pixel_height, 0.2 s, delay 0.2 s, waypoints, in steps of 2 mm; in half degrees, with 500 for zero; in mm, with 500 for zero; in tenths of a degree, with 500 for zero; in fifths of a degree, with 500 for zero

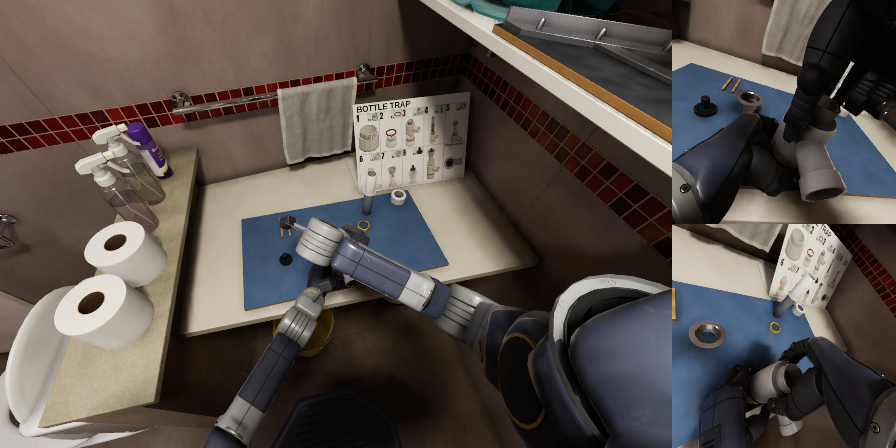R 21 599 363, 1 100 -3, 52 2 85, 52, tips 15 12 124, 24 79 125, 6 79 125, -10 43 56, -22 42 51. L 21 682 362, 73 55 40, 48 0 -88, 51, tips 16 -14 124, 24 -79 125, 6 -81 125, -10 -43 56, -22 -41 51. Base. Head -14 52. Camera 1520, 0 79 61, 100 0 0

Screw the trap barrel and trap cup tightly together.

R344254461500500500485t503537490i497481496m500481495r501499501l501499501 L343270420500501500501t500501500i500498500m500499500r500501501l501501501 B500500500 E501500
